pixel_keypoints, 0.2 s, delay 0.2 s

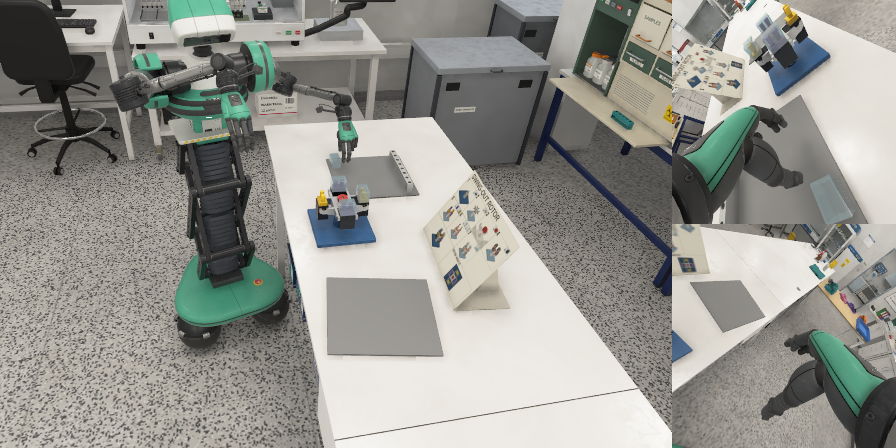R -278 -258 1601, -5 79 61, 46 56 -69, 96, tips 15 -12 123, 21 106 124, 4 106 125, -13 107 122, -28 104 102. L 29 -293 2234, -4 79 61, -25 -60 76, 76, tips 15 -1 124, 24 -92 125, 6 -92 126, -10 -40 66, -21 -39 60. Base. Camera 1245, 5 -79 -61

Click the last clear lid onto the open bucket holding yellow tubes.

R405315500401358500414384500 L500352532496381531502398532t500500500i500500500m500500500r500500500l500500500 B500500500
